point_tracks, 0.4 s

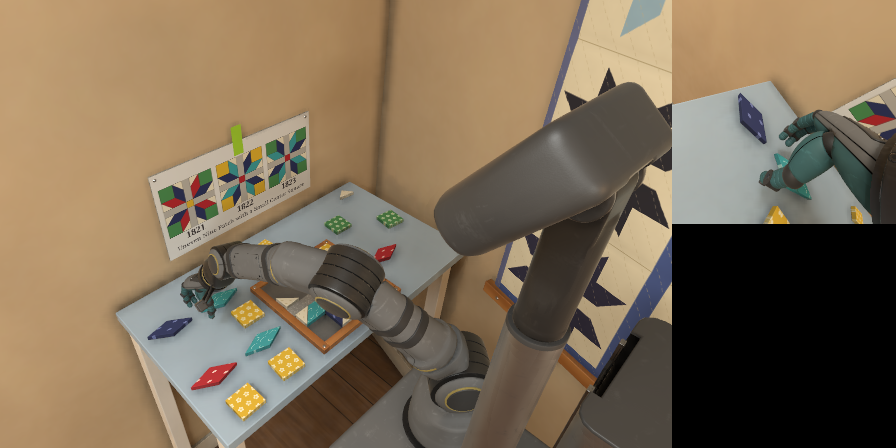R -295 183 1075, -1 78 62, -82 -36 44, 49, tips 13 8 105, 18 70 106, 3 70 105. Base. Camera 1691, 1 -78 -63
0: (190.4, 266.9, 1.001)
1: (211.3, 313.9, 1.060)
2: (189.0, 300.1, 1.090)
3: (0.013, 0.008, 0.105)
4: (0.018, 0.070, 0.106)
5: (0.003, 0.070, 0.105)
base: (0.000, 0.000, 0.000)

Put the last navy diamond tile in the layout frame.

0: (156.4, 278.6, 0.989)
1: (179.7, 325.1, 1.049)
2: (157.1, 311.5, 1.078)
4: (0.018, 0.071, 0.106)
5: (0.003, 0.070, 0.106)
